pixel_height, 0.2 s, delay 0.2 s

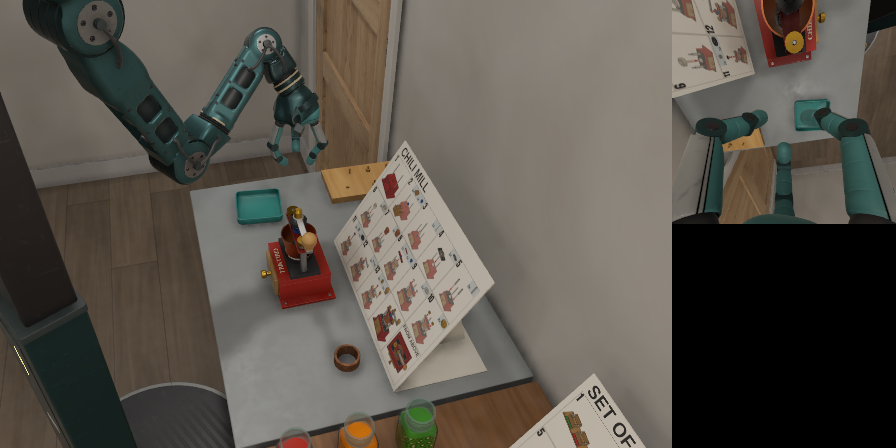R -62 794 1098, 0 100 -1, -91 0 41, 45, tips 0 -31 152, 27 16 152, -27 15 152. Base. Camera 1025, 2 67 74, 100 -3 0

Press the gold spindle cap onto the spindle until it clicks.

done
